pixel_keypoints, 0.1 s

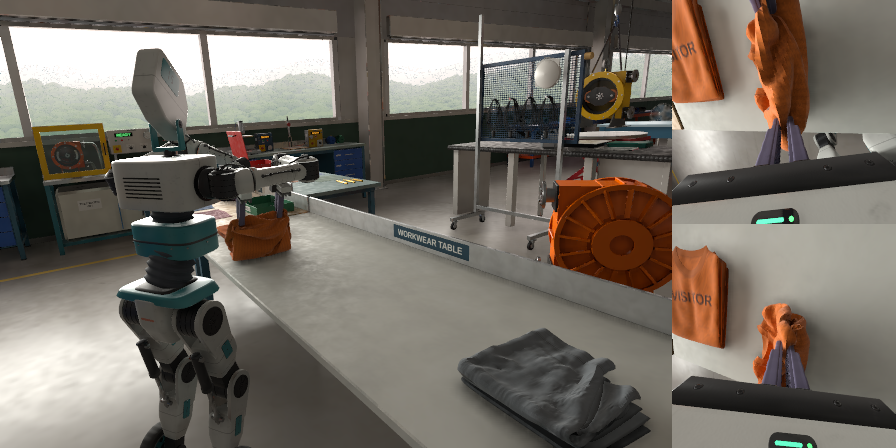R -261 -45 1934, -11 86 49, 53 47 -70, 7. L -412 -11 1842, -11 86 50, 53 48 -70, 11. Base. Camera 1417, -5 -97 -25

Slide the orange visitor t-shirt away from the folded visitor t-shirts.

R445454497443490493444492498 L407464497407503498405500493 B500500500
